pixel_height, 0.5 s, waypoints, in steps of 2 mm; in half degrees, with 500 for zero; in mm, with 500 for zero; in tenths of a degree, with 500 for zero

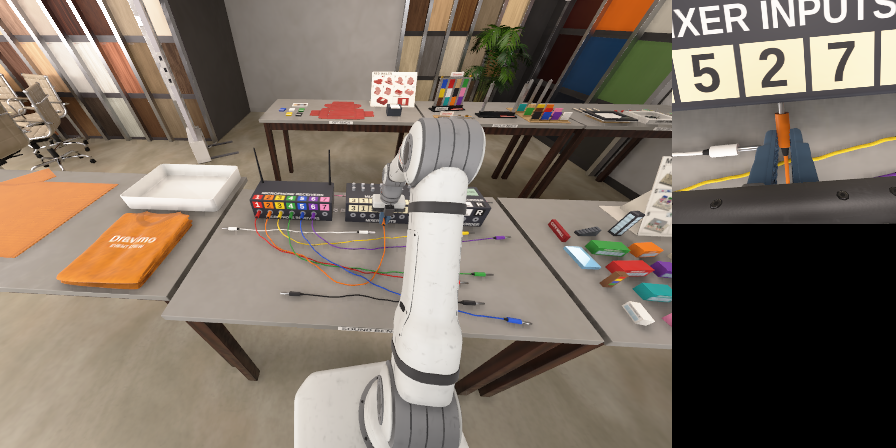R 188 584 657, 1 99 15, 100 0 -5, 11. Base. Camera 1490, 0 68 74, 100 0 0

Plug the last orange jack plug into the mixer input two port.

R382215453501500500489 B500500500
